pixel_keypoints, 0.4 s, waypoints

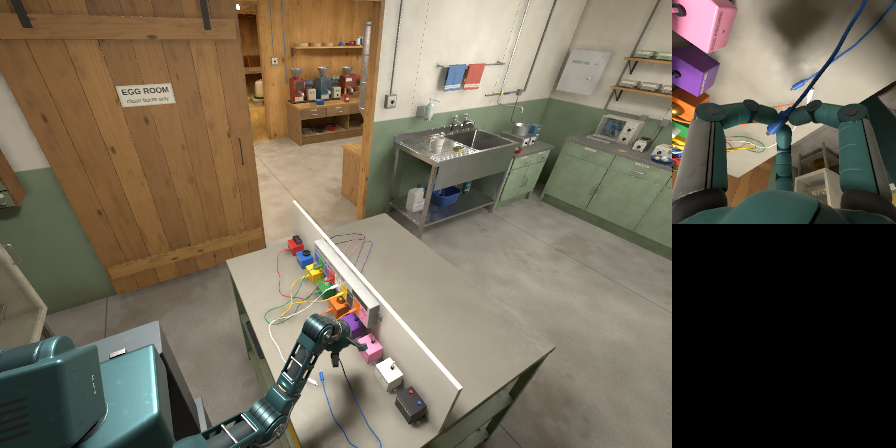R -11 425 1025, -8 72 69, -81 36 -47, 14, tips 0 -17 136, 12 7 135, -12 7 135. Base. Camera 1943, 3 -83 -56

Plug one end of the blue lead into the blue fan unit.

R506653398503666421498671429t500504497i497496497m501498500 B500500500
